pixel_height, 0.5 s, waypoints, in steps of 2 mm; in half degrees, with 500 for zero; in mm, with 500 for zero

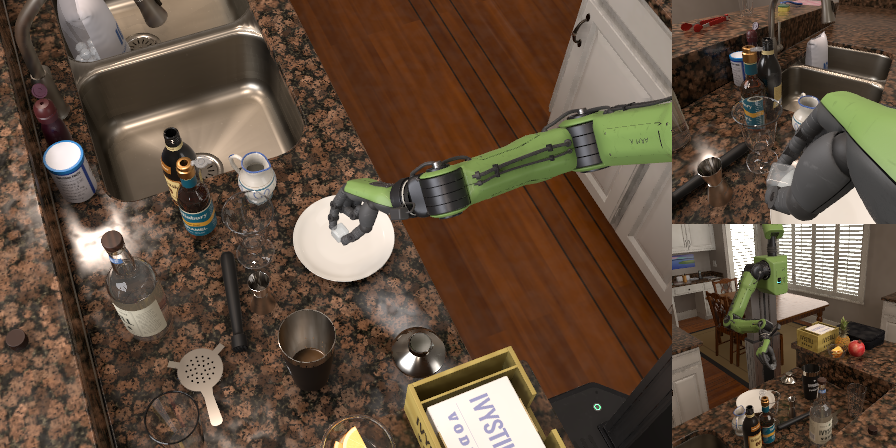R -9 1208 738, -47 84 -28, -58 -5 81, 10, tips 15 29 124, 16 63 125, 7 44 63, -10 42 56. Camera 2318, -1 85 53, 100 1 0

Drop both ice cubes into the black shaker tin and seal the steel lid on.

R321284560505464505490t501513497i502487496m500500500r500499501
